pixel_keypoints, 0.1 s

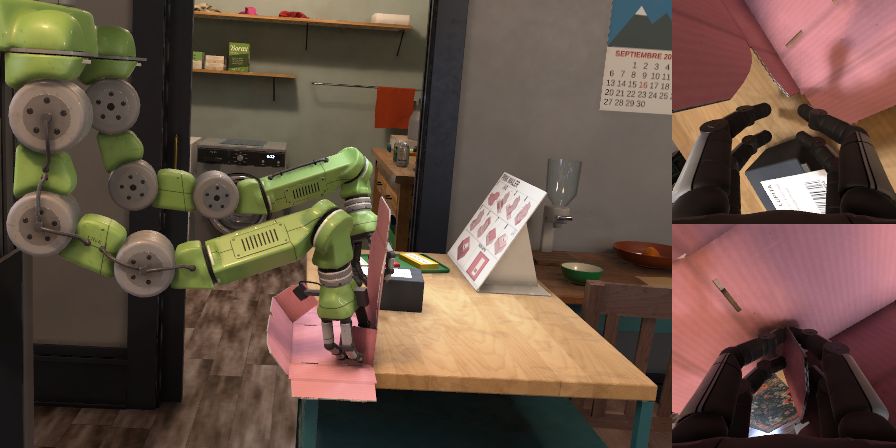R 27 236 1443, 17 92 35, 40 -39 83, 0, tips 18 -3 145, 18 9 148, -18 8 147, -18 -4 143. L 77 120 1732, 17 97 -15, -78 23 58, 28, tips 18 22 146, 18 -22 146, -18 -22 147, -18 23 147. Base. Camera 1364, 6 -98 -18

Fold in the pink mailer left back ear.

R503625505511715504515706504t501512495i500473486m500475488r500516493 L527504500526587501547580499t500500500i500500500m500500500r500500500 B500500500
